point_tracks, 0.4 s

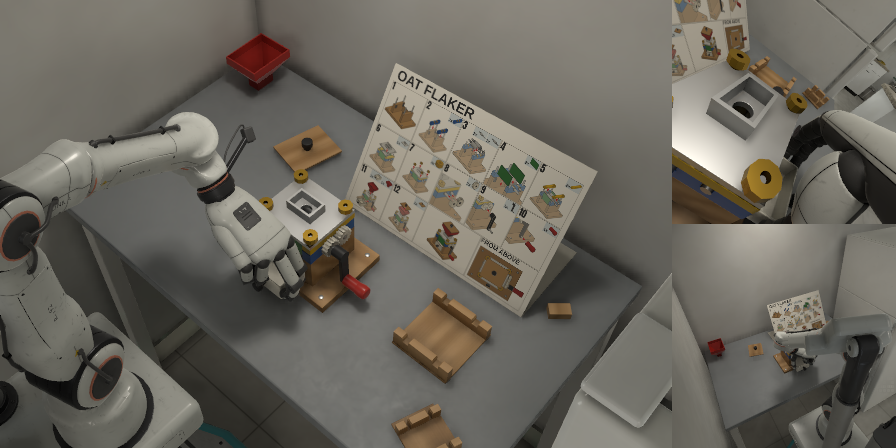R -119 85 1469, 3 62 79, 74 52 -43, 80, tips 21 15 177, 33 116 178, 9 116 178, -14 61 80, -31 60 72. Base. Camera 2101, -2 -63 -78
0: (262.7, 229.7, 1.375)
1: (250.0, 255.5, 1.490)
2: (288.9, 285.4, 1.447)
3: (0.021, 0.015, 0.177)
4: (0.033, 0.116, 0.178)
5: (0.009, 0.116, 0.178)
6: (-0.014, 0.061, 0.080)
7: (-0.031, 0.060, 0.072)
base: (0.000, 0.000, 0.000)

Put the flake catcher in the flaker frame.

0: (262.6, 230.0, 1.375)
1: (249.8, 255.6, 1.491)
2: (289.1, 285.6, 1.448)
3: (0.021, 0.013, 0.177)
4: (0.033, 0.117, 0.178)
5: (0.009, 0.117, 0.178)
6: (-0.014, 0.062, 0.079)
7: (-0.030, 0.059, 0.072)
